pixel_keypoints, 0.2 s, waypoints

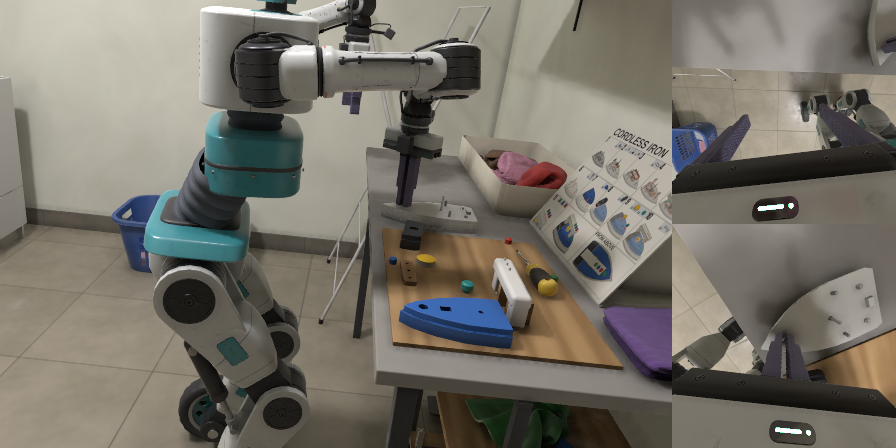R 161 -56 1312, -10 93 36, 79 29 -54, 8. L 39 -326 1515, -10 93 36, 14 37 -92, 128. Base. Camera 451, 10 -93 -36

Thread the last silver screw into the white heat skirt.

R574390500565461501568466499 B500500500
